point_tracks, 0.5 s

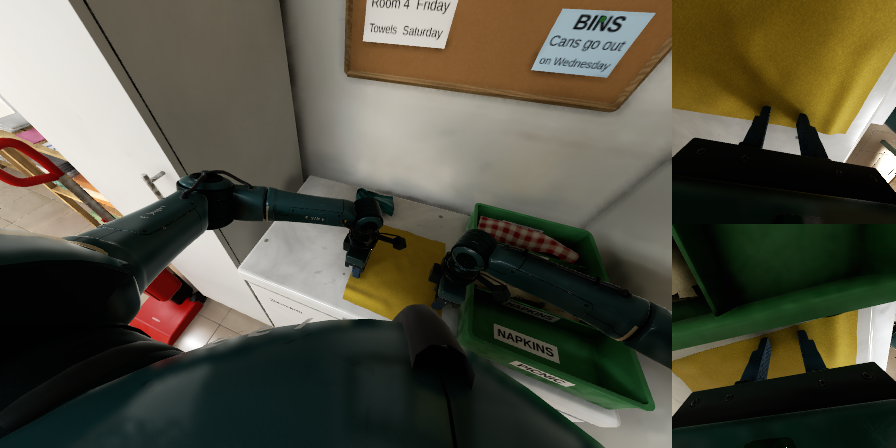R 259 184 588, 2 65 76, -41 70 -59, 38. L 65 120 646, 0 66 75, -41 69 -60, 38. Base. Camera 581, 0 -66 -75
0: (455.1, 272.4, 0.498)
1: (439.0, 285.9, 0.606)
2: (435.6, 306.1, 0.571)
10: (362.0, 240.1, 0.555)
11: (354.7, 274.5, 0.629)
12: (361.8, 257.9, 0.663)
base: (0.000, 0.000, 0.000)

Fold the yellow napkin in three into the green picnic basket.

0: (454.6, 273.4, 0.501)
1: (438.7, 286.6, 0.609)
2: (435.3, 306.7, 0.574)
10: (361.9, 240.9, 0.558)
11: (354.7, 275.1, 0.631)
12: (361.9, 258.5, 0.666)
